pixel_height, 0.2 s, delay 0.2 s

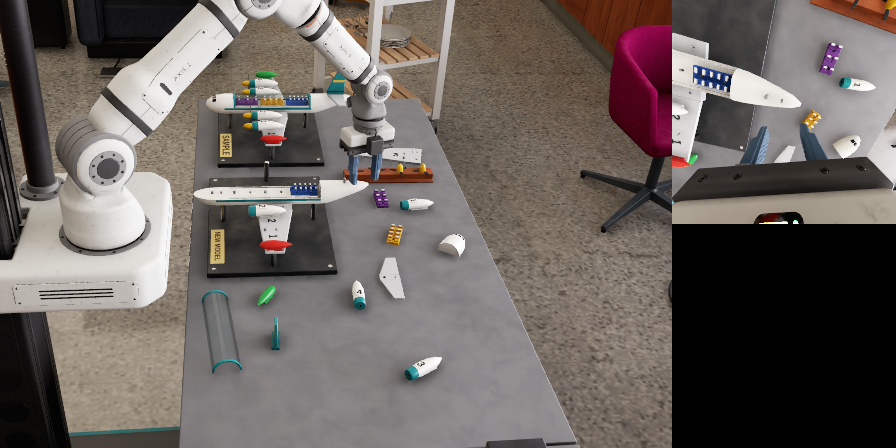R 109 921 1581, 0 100 0, 89 0 45, 44. Base. Camera 1073, 3 55 83, 100 -5 0

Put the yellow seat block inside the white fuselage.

R393201095499569500500
